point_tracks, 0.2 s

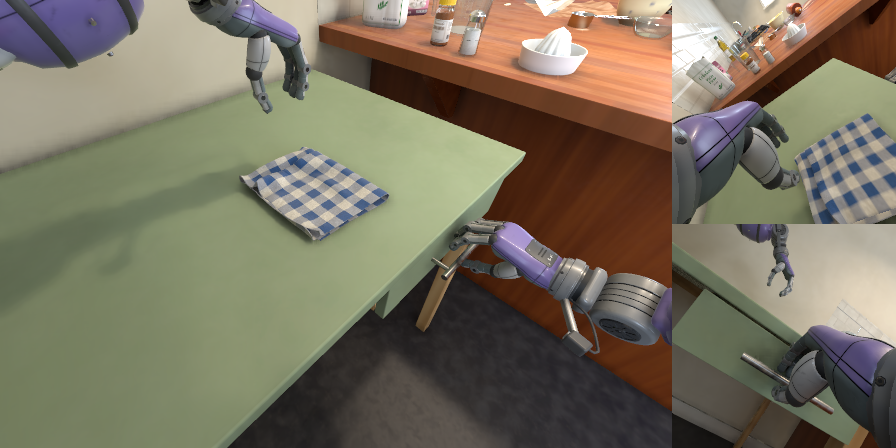R 226 53 539, -50 13 86, -49 -85 -16, 22, tips 15 29 124, 21 66 125, 4 65 125, -12 65 122. L -84 -199 474, 3 68 74, -69 54 -47, 45, tips 15 -17 124, 21 -77 125, 4 -77 125, -13 -78 122. Base. Head 6 46. Camera 1149, 0 -70 -72
0: (533.2, 249.3, 0.435)
1: (466.9, 262.4, 0.542)
2: (456.9, 242.9, 0.535)
3: (0.015, 0.029, 0.124)
4: (0.021, 0.066, 0.125)
5: (0.004, 0.065, 0.125)
6: (-0.012, 0.065, 0.122)
10: (266.9, 3.1, 0.385)
11: (264.8, 103.2, 0.458)
12: (297.2, 88.9, 0.489)
13: (0.015, -0.017, 0.124)
14: (0.021, -0.077, 0.125)
15: (0.004, -0.077, 0.125)
16: (-0.013, -0.078, 0.122)
base: (0.000, 0.000, 0.000)
head: (0.100, 0.800)

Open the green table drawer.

0: (533.3, 249.3, 0.435)
1: (466.0, 260.6, 0.541)
2: (457.9, 244.7, 0.536)
3: (0.015, 0.033, 0.124)
4: (0.021, 0.061, 0.125)
5: (0.004, 0.060, 0.125)
6: (-0.012, 0.060, 0.122)
10: (266.9, 3.1, 0.385)
11: (264.8, 103.3, 0.458)
12: (297.3, 88.9, 0.489)
13: (0.015, -0.016, 0.124)
14: (0.021, -0.076, 0.125)
15: (0.004, -0.076, 0.125)
head: (0.097, 0.800)
